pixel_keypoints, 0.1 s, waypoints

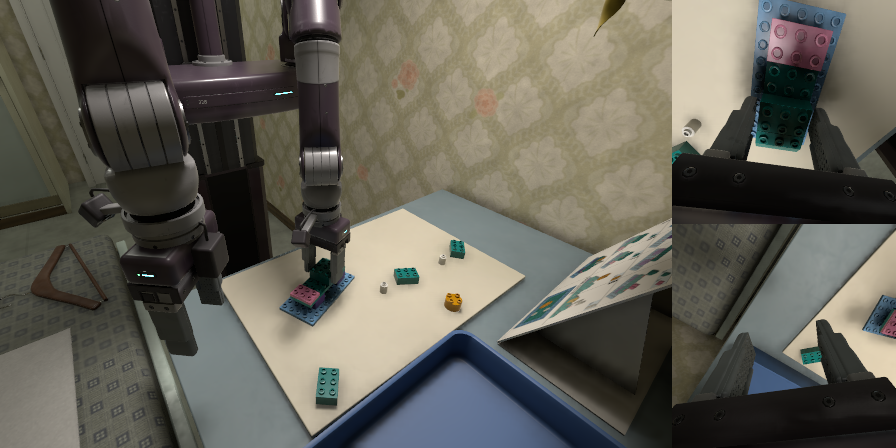R -162 111 381, -1 85 53, 10 -53 84, 64. L -26 92 657, 0 85 53, -85 -28 44, 54. Base. Camera 1269, 1 -85 -53

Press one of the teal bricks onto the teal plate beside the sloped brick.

R337512500344684501377601501 L485492500470556504504578497 B501500500
